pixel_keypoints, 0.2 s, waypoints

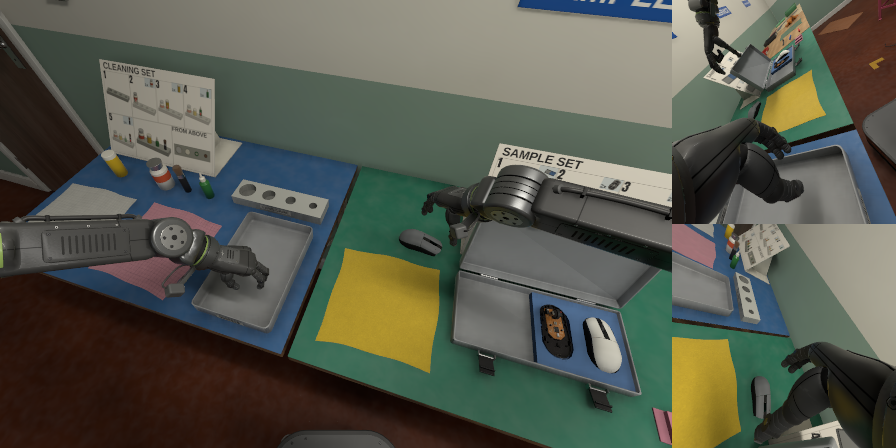R 211 1 629, 5 60 80, -41 -72 56, 75, tips 13 -5 105, 20 83 105, 5 83 105, -8 34 55, -18 33 50. L -188 128 660, 0 62 79, -99 13 -10, 35, tips 13 -15 105, 20 -63 105, 5 -64 106, -8 -34 56, -18 -33 50. Base. Head 0 52. Camera 728, 0 -61 -79

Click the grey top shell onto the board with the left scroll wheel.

R609436627602517611591471603t500500500i500500500m500500500r500500500l500500500 L397543500398591500424585500t500500500i500500501m500500500r500500500l500501500 B500500500 E499500
